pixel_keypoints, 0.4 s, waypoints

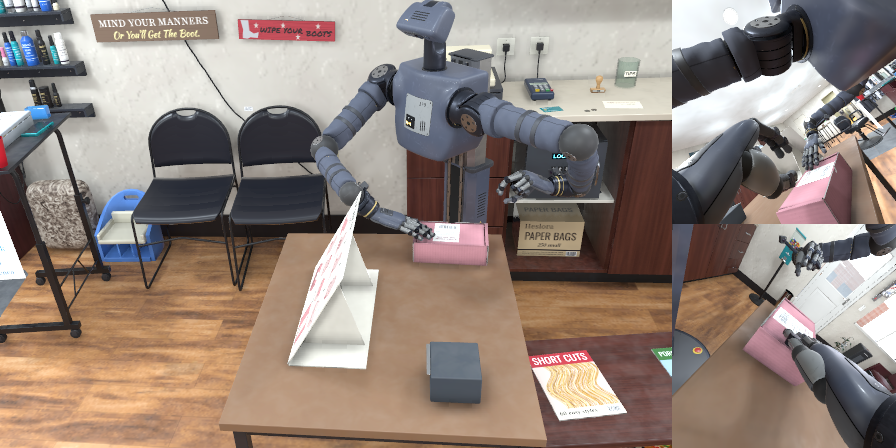R 197 57 1877, 25 86 44, 95 -14 -27, 30, tips 56 104 74, 26 144 97, 4 153 102, -18 144 97, -40 123 85. L 509 -87 1837, -81 56 21, 58 67 46, 25, tips 15 -26 124, 24 -67 125, 7 -67 125, -10 -41 66, -22 -39 59. Base. Camera 1828, -6 -87 -49

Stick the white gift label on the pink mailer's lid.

R564467496564519496578517497t499500500i500500500m499495505r500499501 L702422499670464500663448500t500500500i500500500m500501499r500500500l500500500 B500500500
